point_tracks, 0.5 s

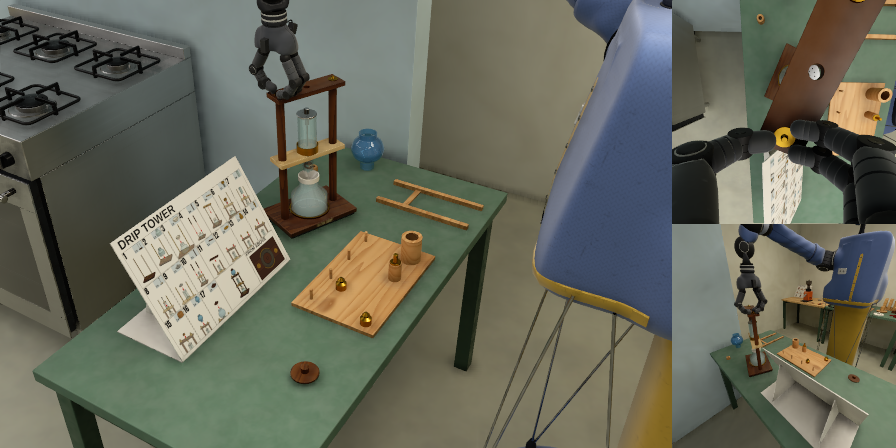R -139 -319 1770, 2 81 58, 84 31 -45, 13, tips 0 -20 158, 15 16 160, -15 15 161. Base. Camera 1136, 0 -82 -57
0: (275.1, 45.7, 1.700)
1: (272.8, 91.0, 1.778)
2: (283.7, 94.1, 1.763)
3: (0.000, -0.020, 0.158)
4: (0.015, 0.016, 0.160)
5: (-0.015, 0.015, 0.161)
base: (0.000, 0.000, 0.000)

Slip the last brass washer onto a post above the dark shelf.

0: (275.3, 45.6, 1.702)
1: (275.2, 91.5, 1.777)
2: (281.7, 93.4, 1.768)
3: (0.000, -0.017, 0.157)
4: (0.015, 0.012, 0.158)
